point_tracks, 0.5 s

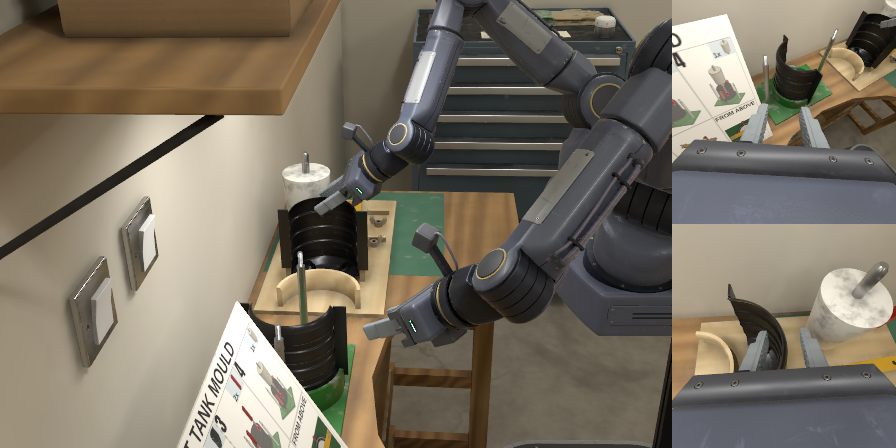R -23 -45 1646, -72 47 51, 18 -59 79, 40. L 65 129 1095, -59 28 76, 67 -36 65, 40. Base. Camera 1662, -3 -89 -45
0: (368.3, 169.5, 1.585)
1: (320.5, 208.8, 1.623)
2: (326.2, 191.6, 1.670)
10: (447.9, 302.4, 1.004)
11: (398.6, 311.7, 1.114)
12: (370.0, 331.6, 1.075)
base: (0.000, 0.000, 0.000)

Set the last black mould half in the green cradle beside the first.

0: (367.3, 170.3, 1.587)
1: (321.4, 203.9, 1.640)
2: (323.3, 198.2, 1.656)
10: (448.0, 302.4, 1.004)
11: (398.7, 311.7, 1.114)
12: (370.1, 331.7, 1.075)
base: (0.000, 0.000, 0.001)
